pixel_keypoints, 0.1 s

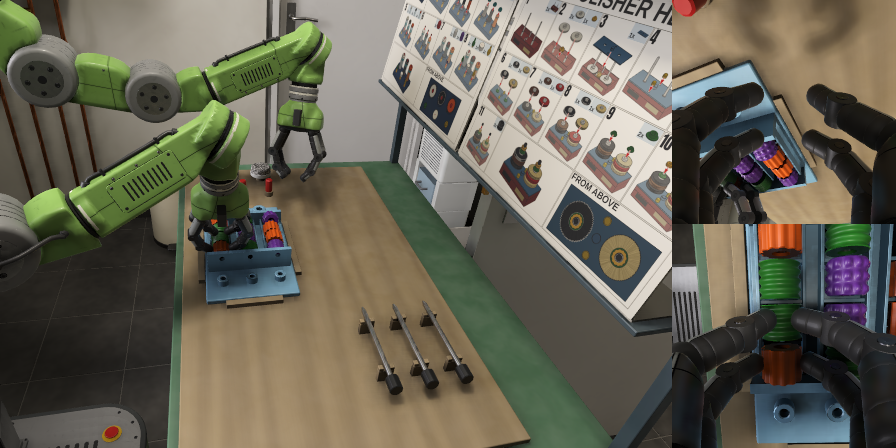R -209 26 872, -17 61 78, 97 -6 25, 9, tips 18 -12 145, 18 13 145, -18 19 147, -18 -23 147. L -86 -112 1022, -13 94 31, 98 16 -8, 28, tips 18 22 147, 18 -22 146, -18 -22 147, -18 22 146. Base. Camera 582, 9 -83 -54

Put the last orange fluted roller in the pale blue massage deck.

R384458499379521501392520499t500501500i500500500m500493498r500509498 L465336500469423500449418499i500500500m500500500r500500500 B500500500
